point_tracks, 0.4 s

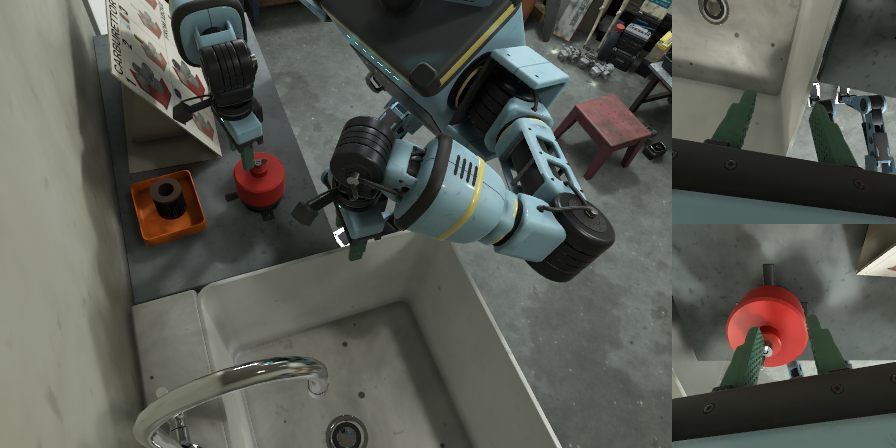R -176 -131 955, -5 52 85, -53 -74 42, 43. L 21 21 816, -6 52 85, -31 -82 48, 54. Base. Camera 878, 6 -53 -85
0: (232.9, 106.8, 0.853)
1: (248.4, 164.4, 0.941)
2: (233.2, 141.6, 0.968)
10: (355.0, 192.9, 0.714)
11: (340.6, 217.1, 0.834)
12: (355.7, 255.6, 0.798)
base: (0.000, 0.000, 0.000)

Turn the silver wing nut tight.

0: (241.8, 96.0, 0.867)
1: (257.1, 152.9, 0.958)
2: (239.3, 132.1, 0.982)
10: (354.7, 192.6, 0.714)
11: (340.4, 216.9, 0.834)
12: (355.5, 255.3, 0.798)
